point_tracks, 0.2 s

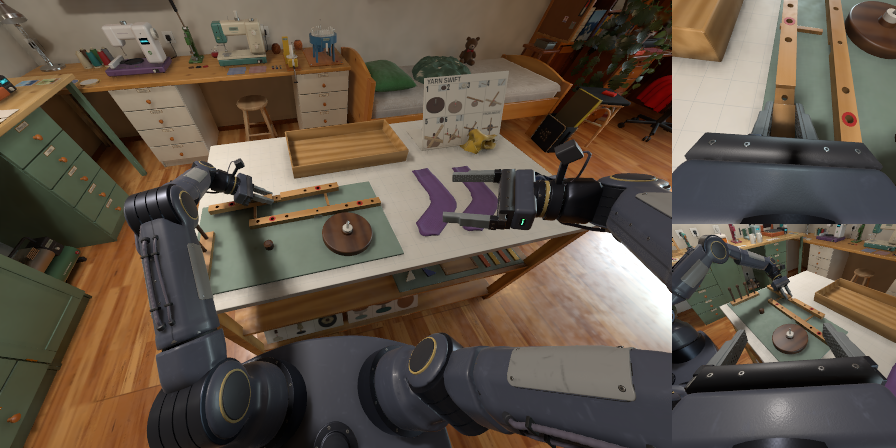R 239 -57 451, -84 -11 53, 43 -74 52, 110. L -250 -98 837, 74 24 63, 27 75 -60, 30. Base. Camera 633, 0 -62 -78
0: (531.4, 197.9, 0.388)
1: (448.4, 218.3, 0.417)
2: (458.2, 174.7, 0.485)
10: (235.3, 185.6, 0.762)
11: (268.7, 201.3, 0.822)
12: (267.5, 192.2, 0.852)
base: (0.000, 0.000, 0.000)

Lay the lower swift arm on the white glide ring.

0: (531.7, 198.2, 0.387)
1: (448.6, 218.5, 0.417)
2: (458.4, 174.8, 0.485)
10: (236.5, 180.9, 0.732)
11: (270.7, 194.4, 0.802)
12: (270.1, 190.7, 0.814)
